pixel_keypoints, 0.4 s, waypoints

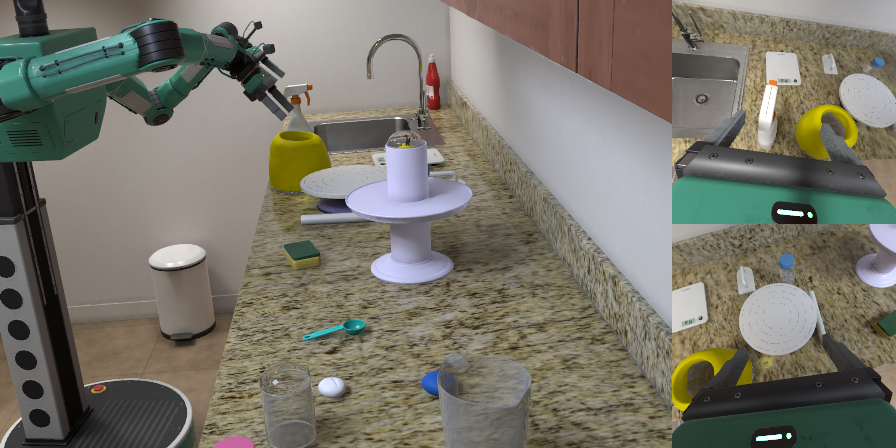R -136 -301 2080, 69 70 16, -11 31 -94, 110. L -188 -467 2472, 79 61 11, -14 34 -93, 110. Base. Camera 687, -8 -94 -34

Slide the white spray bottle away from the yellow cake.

R417281500 L410244500 B484546494
